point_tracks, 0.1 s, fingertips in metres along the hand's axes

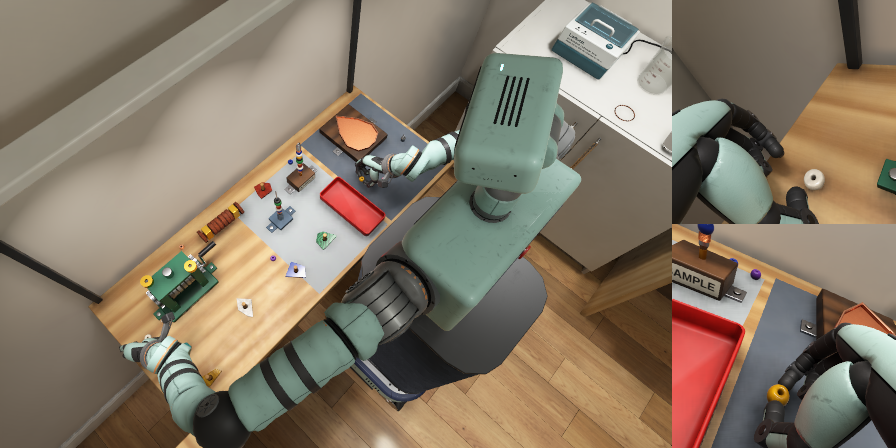R 74 -129 1299, -34 55 76, -54 -78 32, 6, tips 15 25 91, 15 49 92, 6 37 59. L -463 286 1082, -12 1 99, 97 -20 12, 18, tips 14 -18 90, 14 -60 91, 6 -36 62. Base. Camera 1970, 3 -41 -91
0: (377.3, 151.1, 1.207)
1: (362.9, 182.0, 1.295)
2: (358.0, 175.5, 1.303)
3 thumb: (0.015, 0.025, 0.091)
4 index: (0.015, 0.049, 0.092)
5 middle: (0.006, 0.037, 0.059)
10: (128.3, 354.7, 0.963)
11: (153.0, 338.7, 1.084)
12: (136.9, 342.3, 1.079)
13 thumb: (0.014, -0.018, 0.090)
14 index: (0.014, -0.060, 0.091)
15 middle: (0.006, -0.036, 0.062)
base: (0.000, 0.000, 0.000)

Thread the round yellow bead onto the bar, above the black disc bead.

0: (367.5, 148.0, 1.171)
1: (353.8, 180.2, 1.259)
2: (348.8, 174.3, 1.266)
3 thumb: (0.014, 0.026, 0.090)
4 index: (0.015, 0.048, 0.092)
5 middle: (0.006, 0.037, 0.060)
10: (128.4, 354.8, 0.963)
11: (153.1, 338.8, 1.084)
12: (137.0, 342.4, 1.080)
13 thumb: (0.014, -0.017, 0.090)
